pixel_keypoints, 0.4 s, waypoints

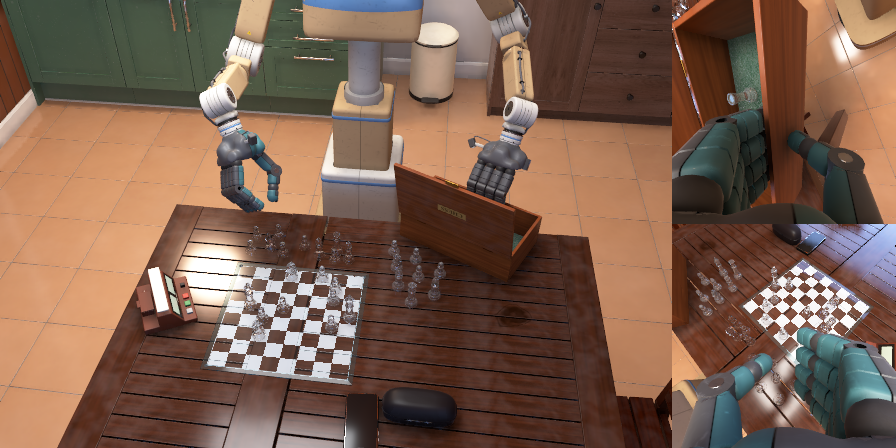R -193 -68 1826, 39 91 15, -80 41 -43, 33, tips 0 -31 181, 43 28 184, 14 28 184, -14 28 184, -43 28 184. L 428 -59 2006, -30 93 21, 51 -4 86, 5, tips 0 19 178, 43 -12 183, 14 -12 183, -14 -12 183, -43 -12 183. Camera 1353, -2 -75 -66

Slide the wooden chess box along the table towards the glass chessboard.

R406395500432454499417464501t500500500i500500500m500500500r500500500l500500500 L650404504636463501634463505t500481492i500511495m500511495r500511495l500511495
